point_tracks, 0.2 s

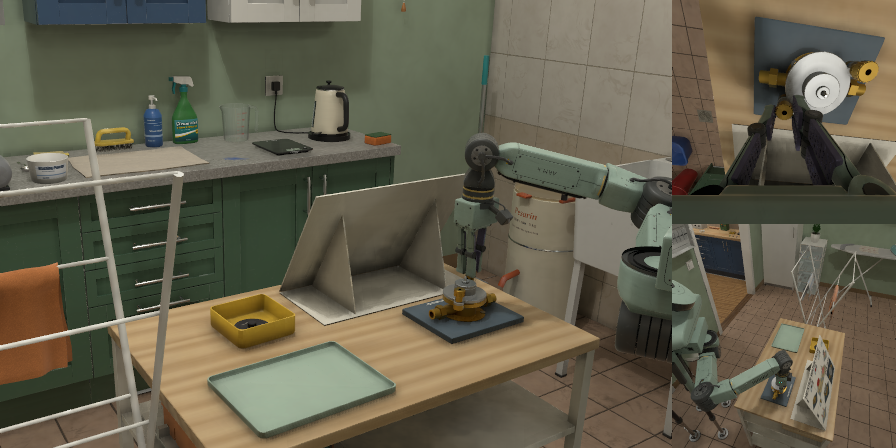R 289 87 1597, -3 95 32, -77 18 -62, 21. Base. Camera 681, 3 -95 -31
0: (475.5, 210.1, 1.559)
1: (477.0, 261.9, 1.609)
2: (464.3, 266.1, 1.584)
base: (0.000, 0.000, 0.000)

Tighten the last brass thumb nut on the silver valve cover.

0: (475.1, 210.1, 1.558)
1: (476.8, 262.4, 1.606)
2: (463.7, 265.6, 1.586)
